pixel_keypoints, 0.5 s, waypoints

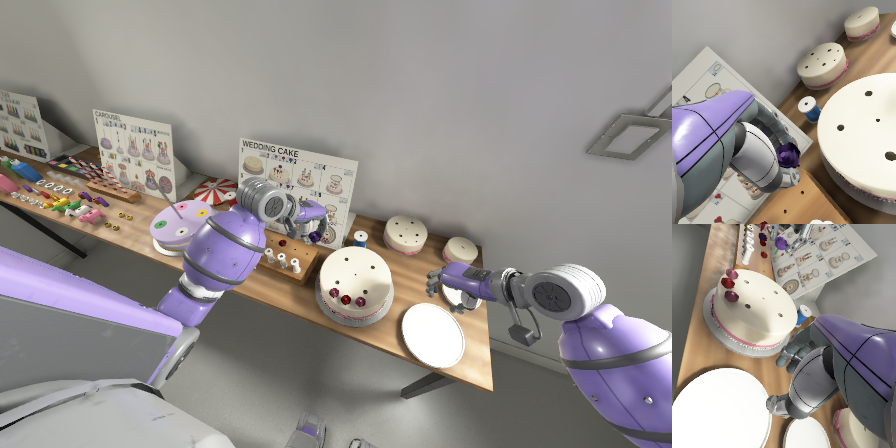R 247 173 514, 0 67 74, -64 -57 51, 38, tips 15 21 124, 24 73 125, 6 73 125, -10 40 66. L -57 32 607, 0 66 75, -66 56 -50, 28, tips 15 -25 124, 23 -68 125, 7 -67 126, -10 -41 57. Base. Head 20 48. Camera 636, 0 -67 -74

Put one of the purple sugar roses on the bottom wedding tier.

R630572497619627496594595503t500499500i500500500m500500500r500500500 L515509473509558482517547471t501488497i499505499m499506498r500500500 B500500500
